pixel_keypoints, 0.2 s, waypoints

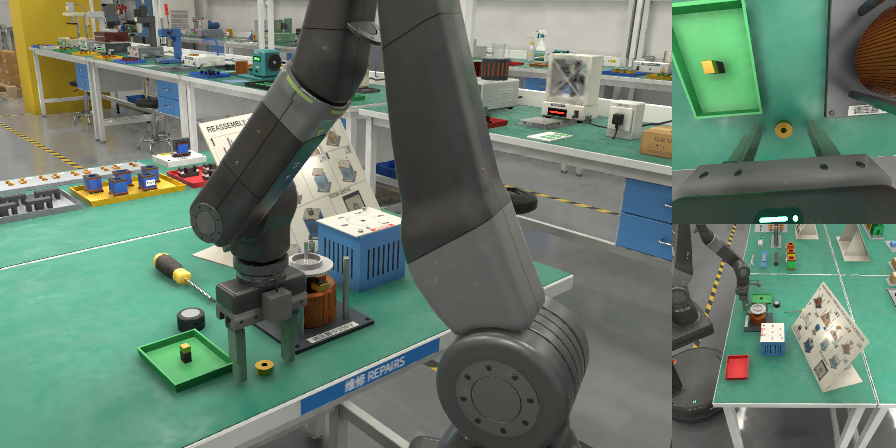R -95 183 857, -1 95 33, 77 -20 60, 65. Base. Camera 469, 1 -95 -32

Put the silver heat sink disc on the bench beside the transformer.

R425574498399715496455682499 B500500500
